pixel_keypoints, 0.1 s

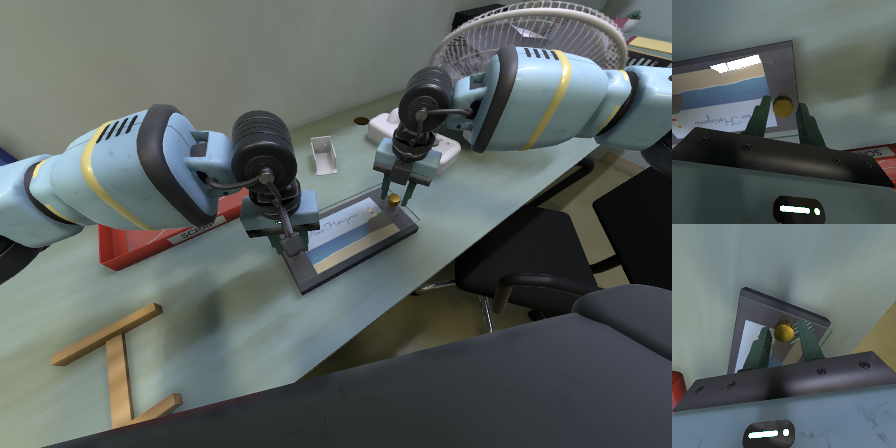R 132 -61 502, -1 59 81, 90 35 -25, 37. L -83 42 426, 0 60 80, -99 12 -8, 36. Base. Camera 1187, 0 -59 -81

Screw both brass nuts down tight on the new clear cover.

R571390500544459484570457516 L443467502443543482468519518 B500500500
